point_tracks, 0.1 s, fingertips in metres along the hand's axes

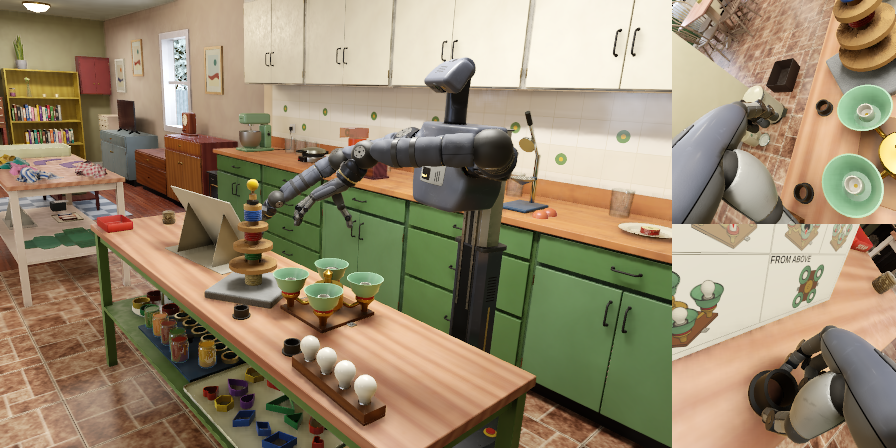R -357 80 2130, -3 97 25, -97 -9 22, 24, tips 15 19 124, 16 73 125, 7 44 67, -9 40 59, -21 40 54. L -32 0 1349, -3 97 25, 99 7 -14, 96, tips 15 22 117, 21 -116 118, 4 -117 119, -12 -117 116, -28 -112 97. Base. Camera 663, 3 -97 -26
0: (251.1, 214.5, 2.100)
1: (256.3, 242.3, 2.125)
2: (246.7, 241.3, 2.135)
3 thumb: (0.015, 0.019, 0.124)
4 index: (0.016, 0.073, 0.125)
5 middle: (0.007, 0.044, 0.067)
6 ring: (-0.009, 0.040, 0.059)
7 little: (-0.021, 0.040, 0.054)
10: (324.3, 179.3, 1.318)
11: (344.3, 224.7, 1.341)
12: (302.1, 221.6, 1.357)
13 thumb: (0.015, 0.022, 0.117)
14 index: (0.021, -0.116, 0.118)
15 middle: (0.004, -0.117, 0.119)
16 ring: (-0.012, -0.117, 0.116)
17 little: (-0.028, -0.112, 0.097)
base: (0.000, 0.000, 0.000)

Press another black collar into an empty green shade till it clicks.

0: (252.0, 211.0, 2.082)
1: (255.4, 238.8, 2.110)
2: (248.8, 238.2, 2.115)
3 thumb: (0.016, 0.032, 0.122)
4 index: (0.017, 0.060, 0.123)
5 middle: (0.007, 0.044, 0.065)
6 ring: (-0.009, 0.041, 0.057)
7 little: (-0.021, 0.041, 0.052)
10: (324.5, 179.3, 1.318)
11: (344.4, 224.6, 1.341)
12: (302.2, 221.6, 1.357)
13 thumb: (0.016, 0.022, 0.117)
17 little: (-0.028, -0.113, 0.095)
